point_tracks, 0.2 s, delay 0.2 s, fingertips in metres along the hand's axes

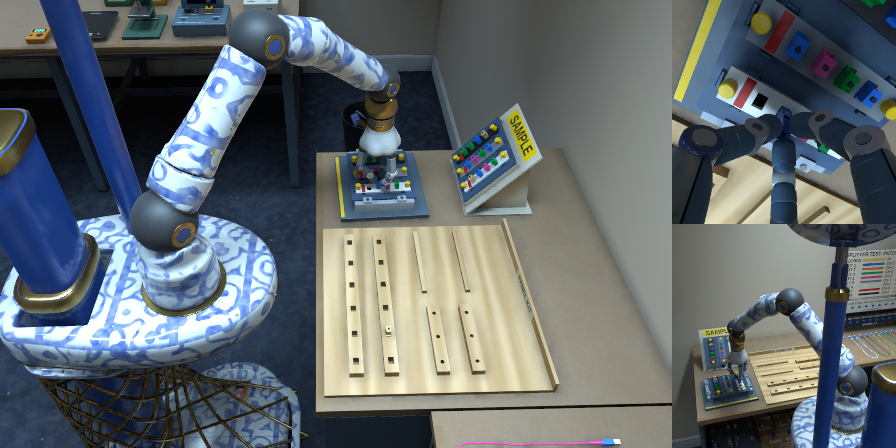R 101 -110 1347, 3 71 70, 99 -10 5, 9, tips 0 -11 146, 11 7 147, -12 7 147. Base. Camera 962, -1 -70 -71
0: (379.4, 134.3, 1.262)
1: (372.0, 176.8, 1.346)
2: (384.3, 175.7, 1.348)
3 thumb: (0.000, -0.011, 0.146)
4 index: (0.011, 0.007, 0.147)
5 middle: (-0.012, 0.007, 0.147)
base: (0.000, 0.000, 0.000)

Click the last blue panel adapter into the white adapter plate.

0: (379.4, 135.1, 1.264)
1: (373.9, 177.3, 1.348)
2: (382.4, 176.6, 1.349)
3 thumb: (0.000, -0.006, 0.144)
4 index: (0.002, 0.004, 0.143)
5 middle: (-0.001, 0.003, 0.141)
